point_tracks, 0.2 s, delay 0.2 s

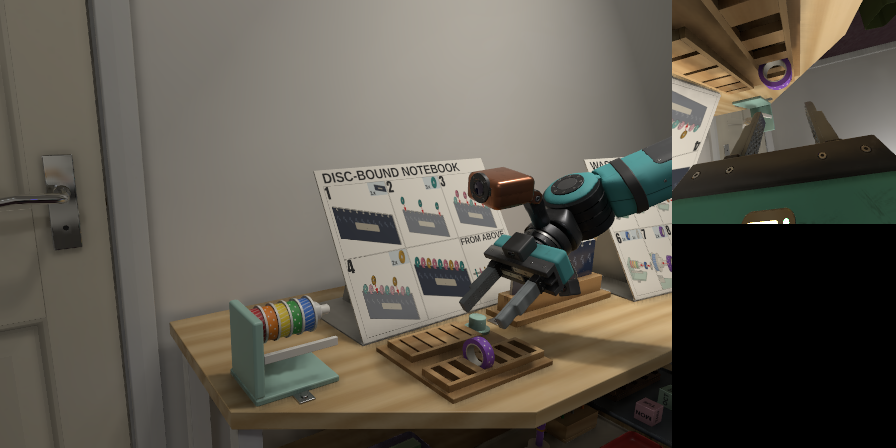R 209 119 706, -71 65 -28, 51 19 -84, 56. Base. Camera 371, 0 -97 -22
0: (536.2, 251.2, 0.739)
1: (465.1, 299.7, 0.738)
2: (506.7, 318.2, 0.674)
base: (0.000, 0.000, 0.000)

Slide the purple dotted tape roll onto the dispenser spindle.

0: (533.2, 267.8, 0.746)
1: (463.0, 316.2, 0.744)
2: (504.4, 335.9, 0.680)
